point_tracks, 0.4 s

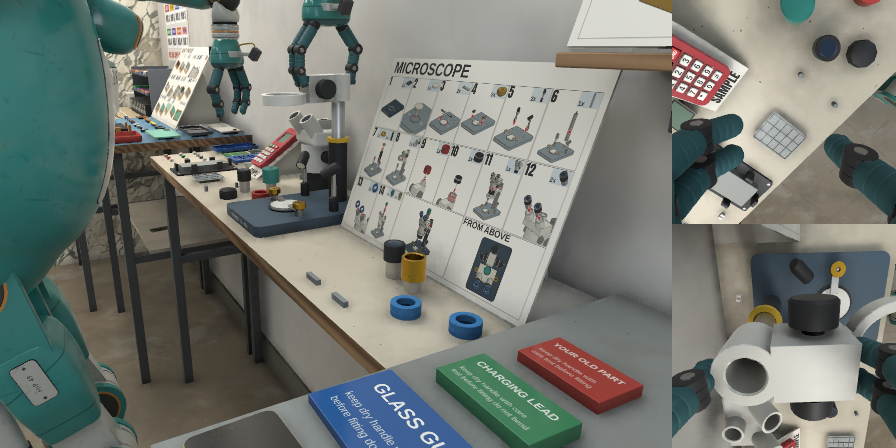R -17 -266 976, 0 95 32, -86 16 -48, 84, tips 0 -51 146, 12 51 147, -12 50 147. L -238 -259 1210, 0 95 30, -41 28 -87, 54, tips 0 36 146, 12 -35 146, -12 -35 147. Base. Camera 305, 0 -95 -31
0: (325.5, 4.5, 0.937)
1: (350.4, 75.1, 1.001)
2: (299.9, 76.9, 0.951)
3: (0.000, -0.051, 0.146)
4: (0.012, 0.051, 0.147)
5: (-0.012, 0.050, 0.147)
10: (225.5, 51.3, 1.174)
11: (218.8, 109.0, 1.178)
12: (237.9, 106.0, 1.242)
13: (0.000, 0.036, 0.146)
14: (0.012, -0.035, 0.146)
15: (-0.012, -0.035, 0.147)
base: (0.000, 0.000, 0.000)

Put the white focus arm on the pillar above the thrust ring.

0: (325.5, 8.8, 0.939)
1: (346.6, 79.2, 0.999)
2: (303.5, 80.8, 0.957)
3: (0.000, -0.016, 0.140)
4: (0.012, 0.023, 0.144)
5: (-0.012, 0.023, 0.144)
10: (225.3, 51.1, 1.174)
11: (218.7, 108.9, 1.178)
12: (237.9, 105.9, 1.242)
13: (0.000, 0.036, 0.145)
